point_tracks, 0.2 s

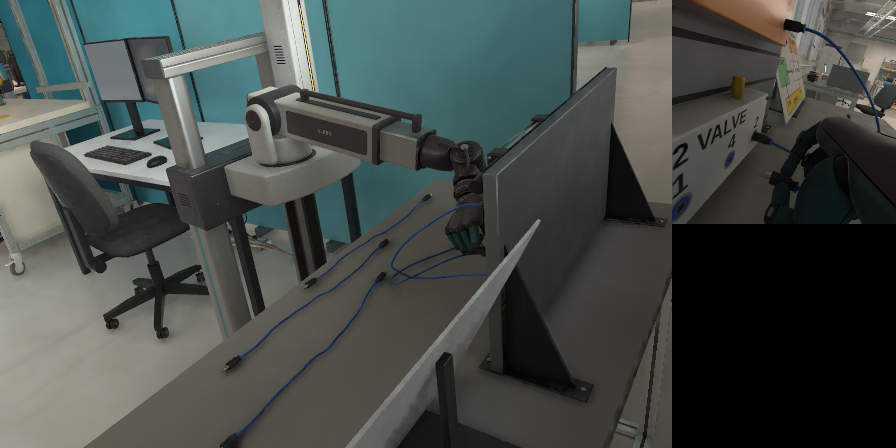R 292 68 1032, 36 93 -8, -62 17 -76, 0, tips 18 36 104, 21 57 104, 7 32 70, -8 28 64, -17 31 57. Base. Camera 592, -15 -90 -42
0: (464.6, 200.3, 1.042)
1: (490.7, 257.5, 1.039)
2: (486.4, 259.8, 1.024)
3: (0.018, 0.036, 0.104)
4: (0.021, 0.057, 0.104)
5: (0.007, 0.032, 0.070)
6: (-0.008, 0.028, 0.064)
7: (-0.017, 0.031, 0.057)
base: (0.000, 0.000, 0.000)

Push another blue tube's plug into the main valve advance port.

0: (464.6, 201.4, 1.040)
1: (490.9, 258.6, 1.038)
2: (486.7, 260.9, 1.022)
3: (0.019, 0.043, 0.099)
4: (0.021, 0.049, 0.099)
6: (-0.009, 0.029, 0.063)
7: (-0.016, 0.031, 0.057)
